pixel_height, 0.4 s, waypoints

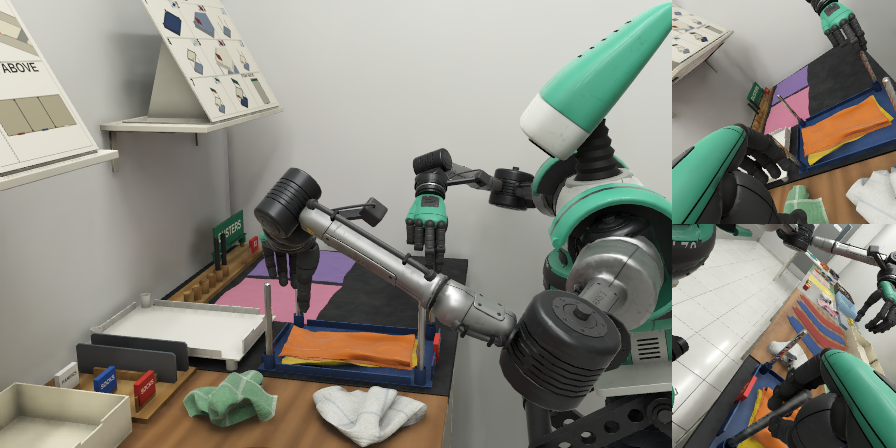R 186 397 1231, -4 98 -19, -17 -19 -97, 3, tips 15 36 124, 24 53 125, 6 56 125, -10 42 57, -22 42 52. L -48 328 898, 0 97 26, 7 26 -96, 41, tips 15 -19 124, 21 -75 125, 4 -75 125, -13 -75 122, -28 -77 110. Base. Camera 556, 0 25 97, 100 0 0

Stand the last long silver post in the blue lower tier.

R432270146502500501497t501508498i499496498m500497499r500499501l500500500 L302290229500500500501t500500500i500501500m500500500r500501500l500500500 B500500500
